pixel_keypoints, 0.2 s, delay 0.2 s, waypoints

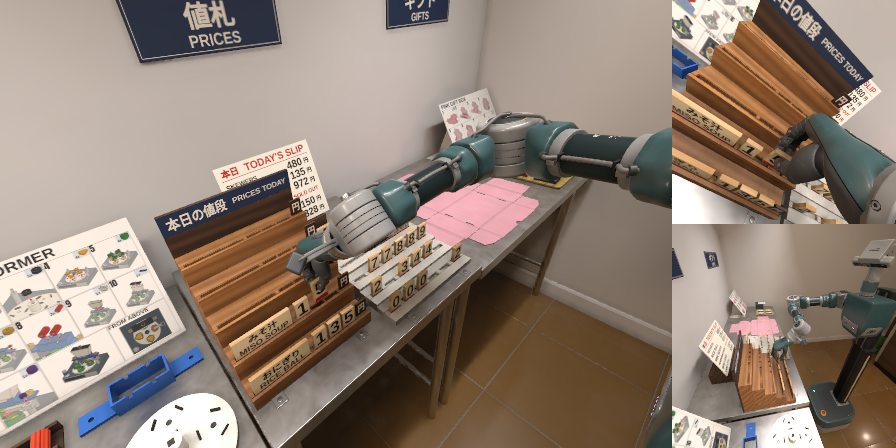R -35 113 601, 4 80 60, -64 -44 62, 3, tips 15 38 124, 23 56 125, 6 56 125, -10 43 56, -22 42 51. Base. Camera 519, -9 -84 -54

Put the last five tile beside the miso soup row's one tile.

R473524515481597516476589510t502516494i498491497m500493497r500500500l501500501 B500500500
